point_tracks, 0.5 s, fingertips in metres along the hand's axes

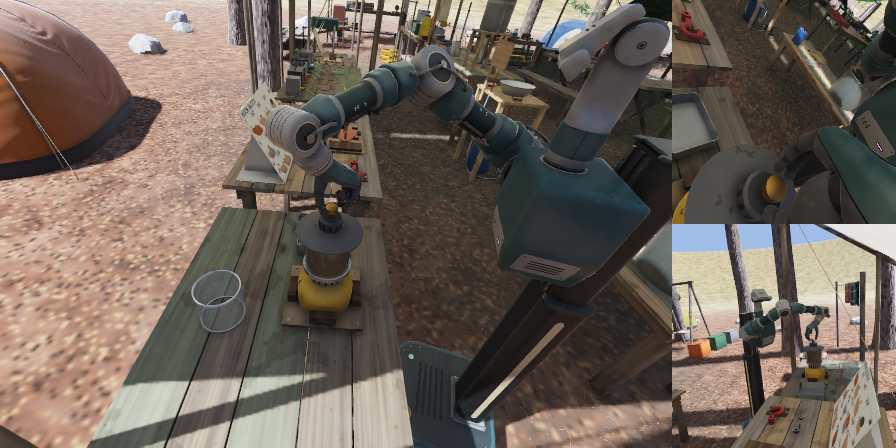R -5 -38 662, -8 78 62, 82 -30 48, 35, tips 15 22 124, 24 72 125, 6 72 125, -10 40 66, -21 39 60. Camera 1441, 8 -78 -62
0: (336.9, 156.2, 0.588)
1: (322.0, 209.6, 0.649)
2: (342.6, 202.6, 0.676)
3 thumb: (0.015, 0.022, 0.124)
4 index: (0.024, 0.072, 0.125)
5 middle: (0.006, 0.072, 0.125)
6 ring: (-0.010, 0.040, 0.066)
7 little: (-0.021, 0.039, 0.060)

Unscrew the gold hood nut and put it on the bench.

0: (337.1, 156.1, 0.588)
1: (321.4, 202.0, 0.671)
2: (343.4, 210.4, 0.653)
4 index: (0.024, 0.072, 0.126)
7 little: (-0.021, 0.039, 0.059)
